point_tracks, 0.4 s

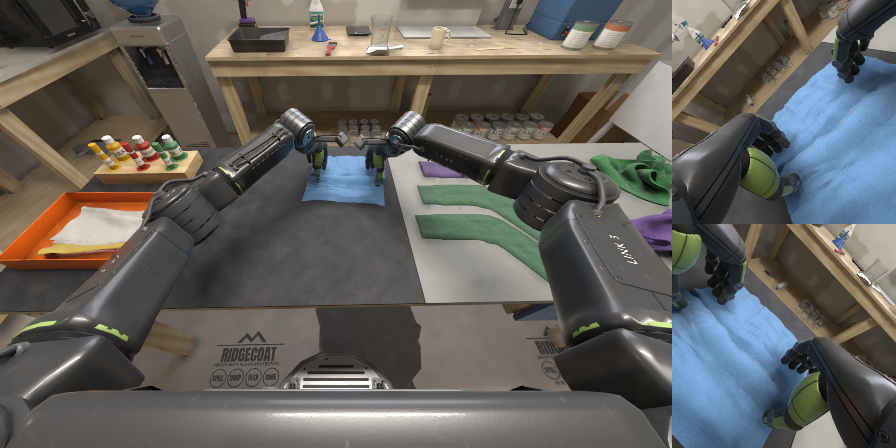R 120 -161 713, -2 63 78, -21 -76 61, 70, tips 15 4 124, 21 89 125, 4 89 125, -13 89 122, -27 91 109. L -51 -171 721, 0 63 78, -21 76 -61, 39, tips 15 -20 124, 21 -74 125, 4 -75 125, -13 -75 122, -27 -77 110. Base. Head 0 52. Camera 495, 0 -61 -79
0: (379.0, 137.6, 0.620)
1: (377.3, 181.6, 0.686)
2: (368.5, 163.9, 0.741)
3: (0.015, 0.004, 0.124)
4: (0.021, 0.089, 0.125)
5: (0.004, 0.089, 0.125)
6: (-0.013, 0.089, 0.122)
7: (-0.027, 0.091, 0.109)
10: (316.7, 135.1, 0.627)
11: (316.8, 175.7, 0.702)
12: (321.5, 164.4, 0.739)
13: (0.015, -0.020, 0.124)
14: (0.021, -0.074, 0.125)
15: (0.004, -0.075, 0.125)
16: (-0.013, -0.075, 0.122)
17: (-0.027, -0.077, 0.110)
base: (0.000, 0.000, 0.000)
head: (0.000, 0.909)

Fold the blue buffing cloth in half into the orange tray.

0: (378.0, 141.9, 0.631)
1: (376.3, 184.8, 0.696)
2: (367.8, 167.2, 0.752)
7: (-0.027, 0.092, 0.108)
10: (317.2, 139.3, 0.640)
11: (317.2, 179.1, 0.713)
12: (321.9, 167.8, 0.751)
13: (0.015, -0.019, 0.124)
head: (0.002, 0.909)
